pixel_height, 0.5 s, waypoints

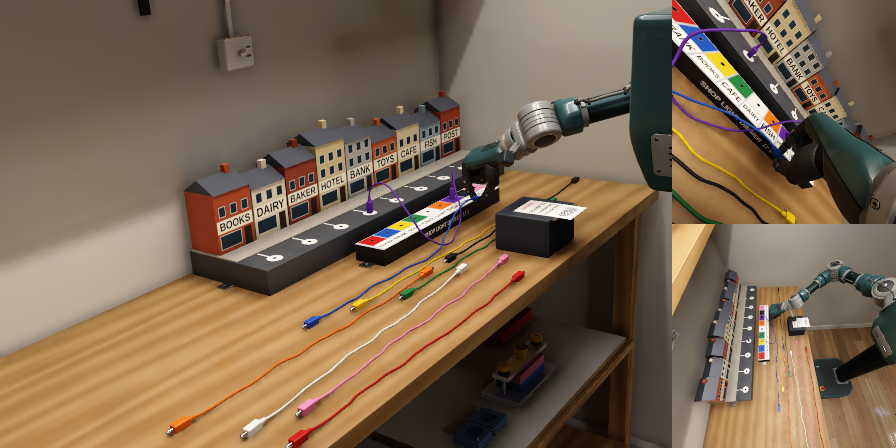R 263 489 1563, -4 94 33, -81 -22 54, 0, tips 17 36 124, 16 58 125, 7 45 62, -10 43 55, -22 42 50. Base. Camera 550, -3 32 95, 100 8 0

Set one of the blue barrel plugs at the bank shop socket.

R456178097481537543501t502513496i502488495m500500501r500499500l500500500 B500500500
